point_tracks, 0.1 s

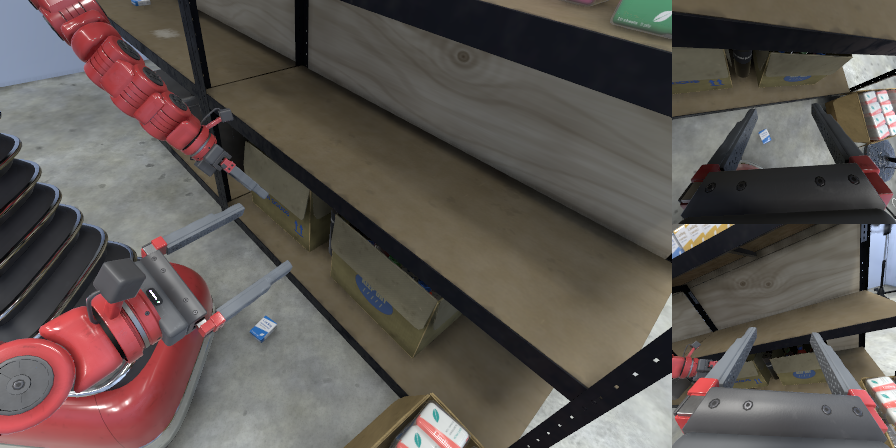R -94 21 429, 64 -44 62, 65 74 -14, 80. L -185 -81 825, 61 54 58, 52 28 -81, 80. Camera 1028, 6 -72 -69
0: (160.6, 298.4, 0.354)
1: (230.3, 209.5, 0.436)
2: (282.5, 272.7, 0.422)
10: (211.8, 153.6, 0.755)
11: (261.9, 192.5, 0.785)
12: (247.0, 183.6, 0.866)

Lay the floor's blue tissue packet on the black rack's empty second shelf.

0: (160.6, 298.6, 0.354)
1: (230.3, 209.5, 0.436)
2: (282.5, 272.7, 0.422)
10: (215.5, 186.1, 0.722)
11: (261.6, 226.1, 0.786)
12: (236.4, 209.3, 0.845)
